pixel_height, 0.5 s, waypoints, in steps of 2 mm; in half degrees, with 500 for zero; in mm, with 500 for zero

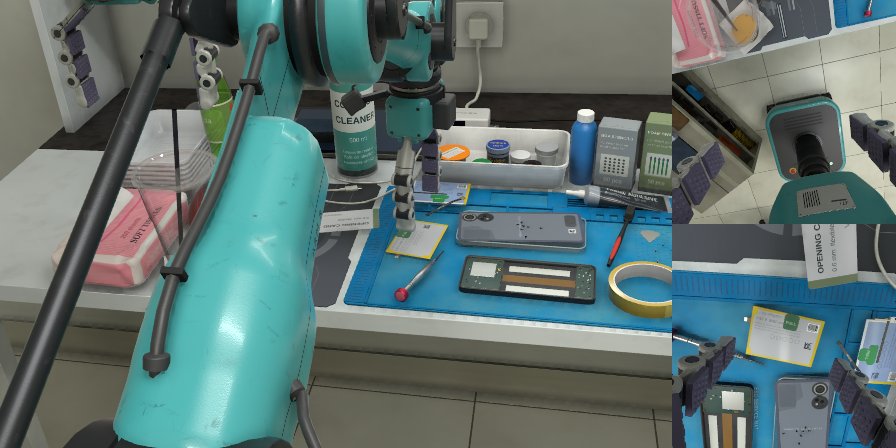R 65 550 939, 0 100 0, 39 0 92, 93. L -210 306 749, 0 100 0, 97 0 -23, 116. Camera 1364, -4 52 85, 100 8 0

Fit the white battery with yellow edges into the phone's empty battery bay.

R418232383501500499500 L148104529500500500500
